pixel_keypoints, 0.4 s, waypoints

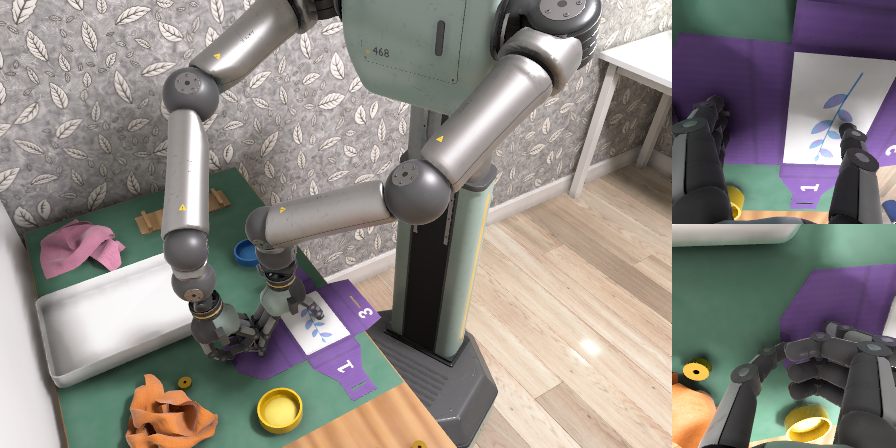R -219 266 1132, 14 71 69, 85 -44 29, 0, tips 0 0 145, 23 11 108, 0 11 109, -23 11 108. L -102 225 1182, 5 76 65, 86 -36 37, 126, tips 0 76 145, 23 -74 146, 0 -74 146, -23 -74 146. Base. Camera 1705, -2 -77 -64

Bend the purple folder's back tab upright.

R377642503389697503398689503t500501500i500500500m500500500r500500500 L446600503481635501425678507t500499500i500506503m500504502r500503501
